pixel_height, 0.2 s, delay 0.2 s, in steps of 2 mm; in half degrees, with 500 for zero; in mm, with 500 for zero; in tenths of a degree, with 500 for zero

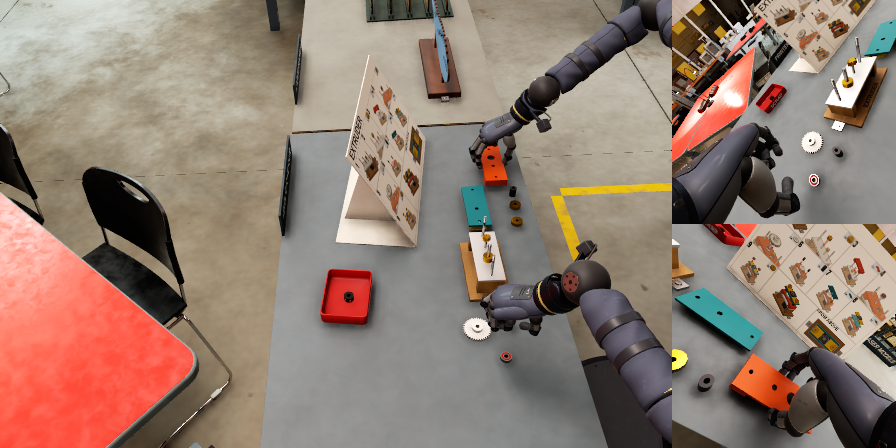R 333 1050 1276, 0 100 0, -100 0 1, 48, tips 15 16 124, 23 79 125, 6 79 125, -9 40 61, -21 40 55. L 254 975 703, 0 100 0, 86 0 -50, 20, tips 17 -22 106, 17 -70 107, 6 -44 73, -10 -40 66, -21 -39 59. Base. Camera 1923, -5 70 71, 100 7 0

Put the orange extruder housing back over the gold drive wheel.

R493158464500500500485t504539487i498478495m500480494r500501496l500501497 L509325474500500500490t500496499i500505499m501500501r500500500l500500499 B500500500
